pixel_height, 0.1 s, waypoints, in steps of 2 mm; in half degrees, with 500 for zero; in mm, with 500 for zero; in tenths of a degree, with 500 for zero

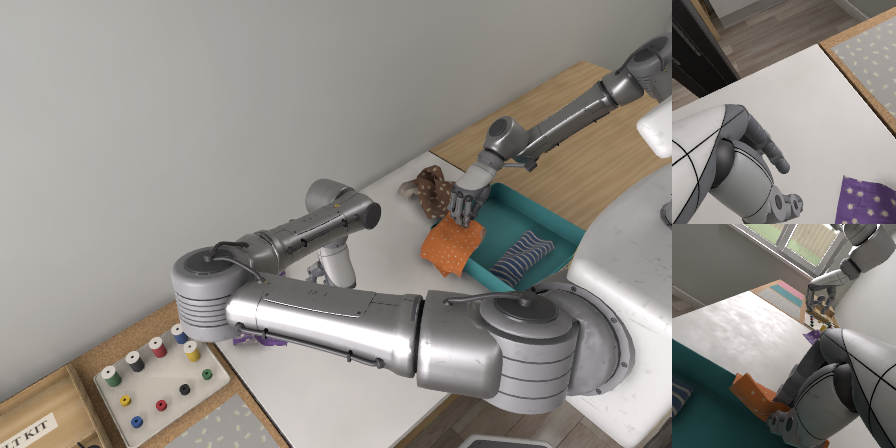R 280 879 887, -14 97 -22, -76 -25 -60, 0, tips 16 35 133, 20 51 134, 8 51 135, -11 51 131. L -85 847 646, -45 88 16, -56 -42 71, 14, tips 15 -29 134, 16 -72 135, 7 -47 80, -11 -44 71. Base. Camera 1783, -4 70 71, 100 5 0

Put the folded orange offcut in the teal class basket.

R470222444501500499500t502519494i501488495m498492496r500500500 L315296468500500500499t500501500i500500500m500500500r500501500 B500500500
